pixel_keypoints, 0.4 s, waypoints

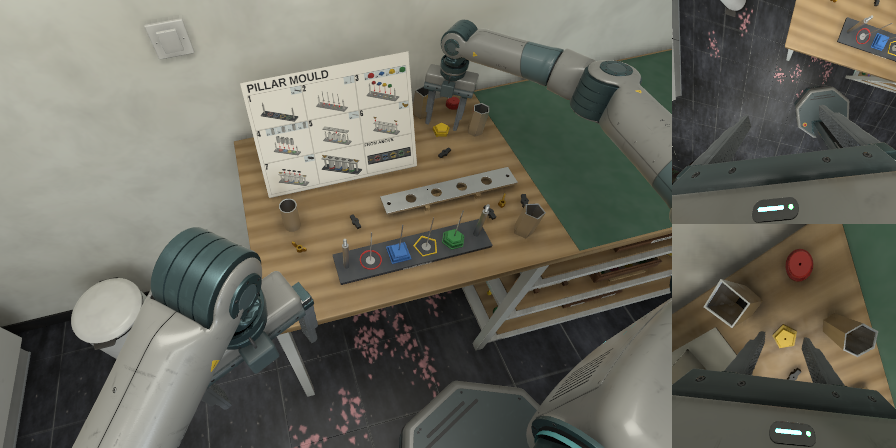R 308 -296 1211, 5 56 83, 92 30 -25, 69. L -93 189 562, 5 55 83, 79 -53 31, 128. Base. Camera 897, -5 -55 -83

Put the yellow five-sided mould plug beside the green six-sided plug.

R610305516589349515618360515 L411662501475657500383761501 B500500500
